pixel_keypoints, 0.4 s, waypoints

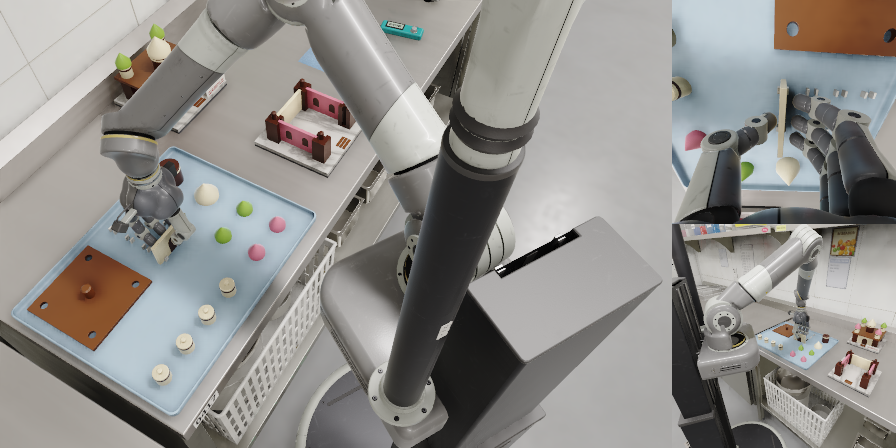R -342 16 1162, -2 56 83, -87 -41 26, 19, tips 0 -22 176, 30 20 178, 0 20 178, -30 20 178. Base. Camera 1031, 1 -56 -83

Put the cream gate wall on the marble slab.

R318457500337514502328506499t500508500i500492500m500493500r500492500 B500500500
